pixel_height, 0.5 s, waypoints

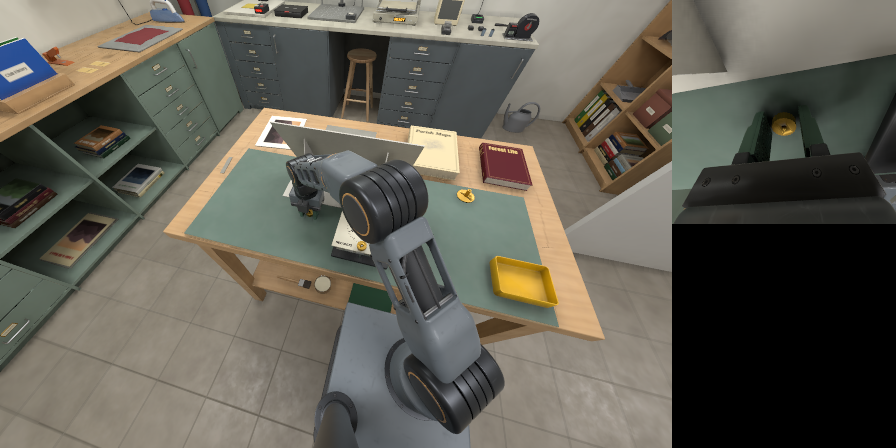R -89 603 460, 0 100 0, 97 0 -25, 36. Camera 630, 0 83 56, 100 0 0

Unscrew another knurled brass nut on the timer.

R315208078500540500500
